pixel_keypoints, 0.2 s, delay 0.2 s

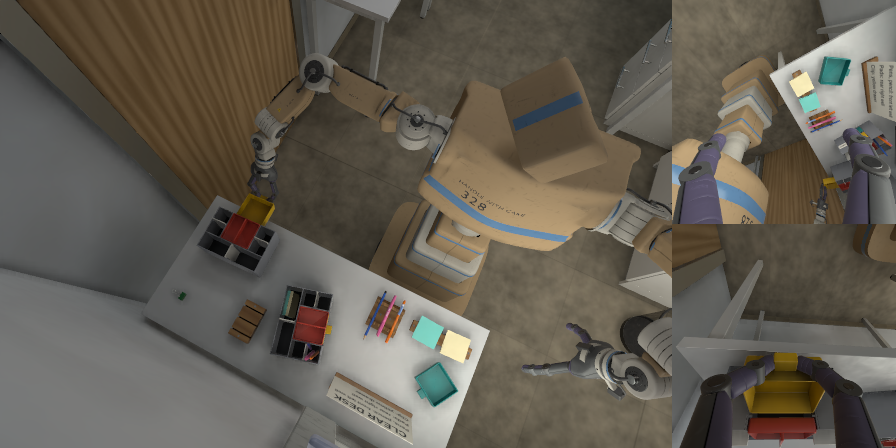R -250 -92 1350, -16 68 71, 92 37 -15, 18, tips 0 -16 144, 0 19 146. L 485 280 889, -20 10 98, -79 57 -22, 126, tips 0 75 146, 0 -74 147. Base. Camera 1316, 0 -30 -95

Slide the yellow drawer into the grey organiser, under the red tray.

R426421493423459495429463497t500538474i500445451 L756702500 B500500500
